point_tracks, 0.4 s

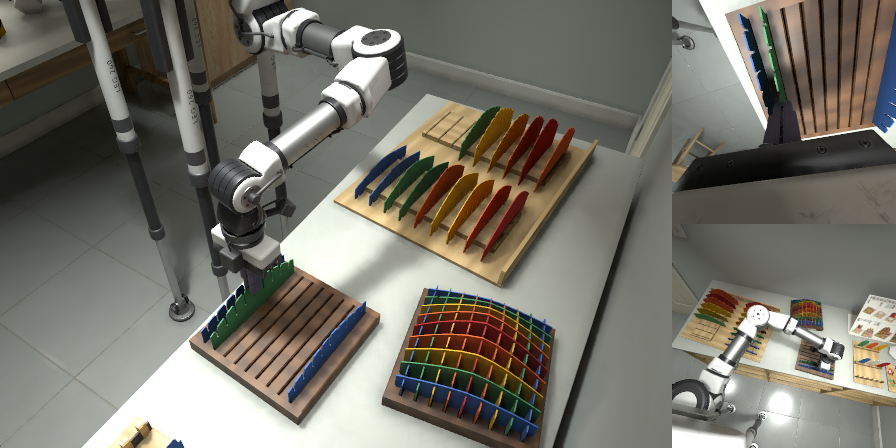R -147 106 919, -1 72 69, 81 41 -42, 1. Base. Camera 1631, 1 -72 -69
0: (243.8, 234.9, 0.836)
1: (247.1, 280.4, 0.923)
2: (256.0, 285.8, 0.915)
base: (0.000, 0.000, 0.000)

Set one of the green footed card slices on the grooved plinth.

0: (244.1, 235.2, 0.837)
1: (245.8, 279.7, 0.926)
2: (257.7, 287.0, 0.914)
